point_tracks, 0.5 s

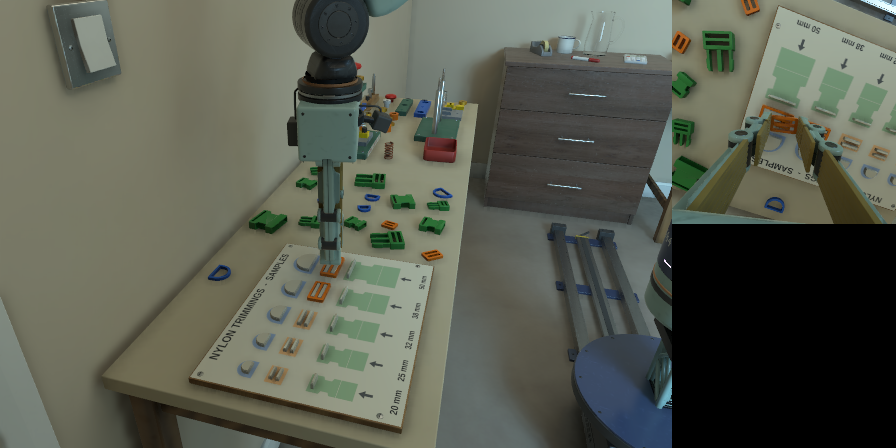R -7 30 807, 0 87 49, -7 49 -87, 40. Camera 484, 1 -88 -48
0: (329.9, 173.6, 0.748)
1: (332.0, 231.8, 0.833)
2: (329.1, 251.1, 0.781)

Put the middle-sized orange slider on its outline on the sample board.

0: (305.2, 210.3, 0.661)
1: (312.9, 273.5, 0.742)
2: (301.2, 294.6, 0.696)
